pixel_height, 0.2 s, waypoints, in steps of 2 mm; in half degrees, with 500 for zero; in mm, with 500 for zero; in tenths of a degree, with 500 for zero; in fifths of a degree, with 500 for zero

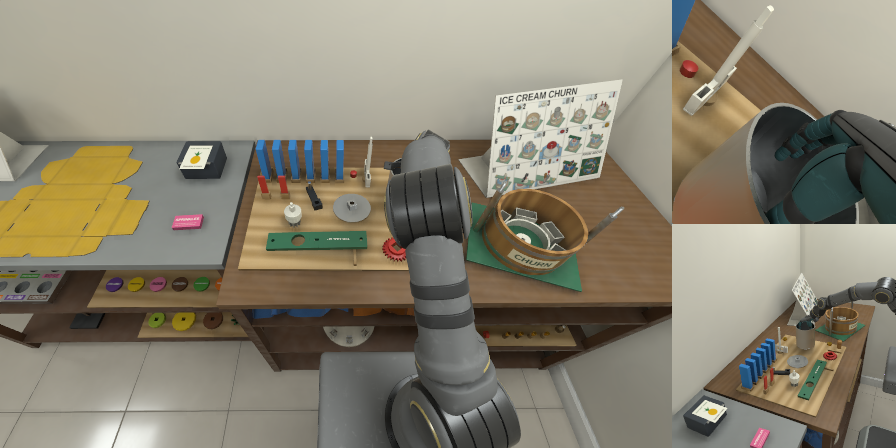R 197 578 606, -1 100 0, 17 0 99, 67, tips 9 -2 105, 18 68 106, 4 86 108. Base. Head 0 52. Camera 1543, 0 79 61, 100 0 0

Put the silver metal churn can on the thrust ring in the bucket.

R411174494500502500514t503474489i500501500m500520492 E499500
